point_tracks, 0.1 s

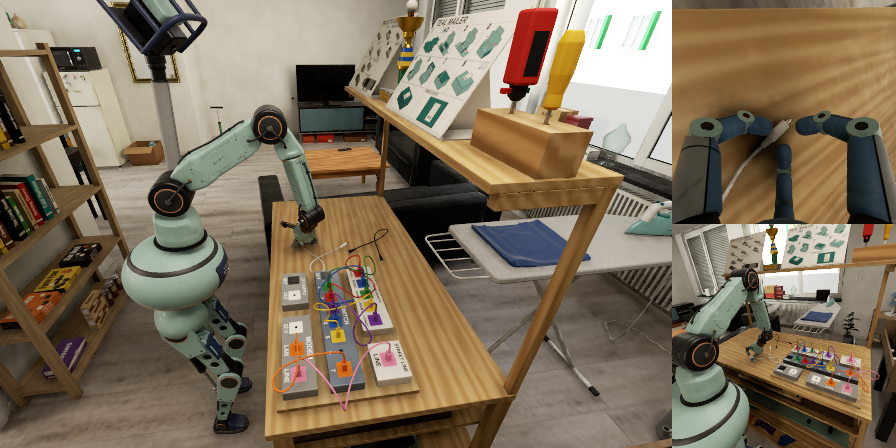R -150 74 1359, -25 41 88, 64 -61 47, 29, tips 0 -23 133, 20 11 133, -20 11 132. Base. Camera 1580, 0 -87 -50
0: (304.7, 229.0, 1.254)
1: (296.1, 243.8, 1.348)
2: (304.0, 236.5, 1.371)
3: (0.000, -0.023, 0.133)
4: (0.020, 0.011, 0.133)
5: (-0.020, 0.011, 0.132)
base: (0.000, 0.000, 0.000)

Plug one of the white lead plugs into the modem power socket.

0: (304.4, 229.3, 1.256)
1: (296.0, 244.0, 1.349)
2: (303.8, 236.7, 1.372)
3: (0.000, -0.023, 0.132)
5: (-0.020, 0.011, 0.133)
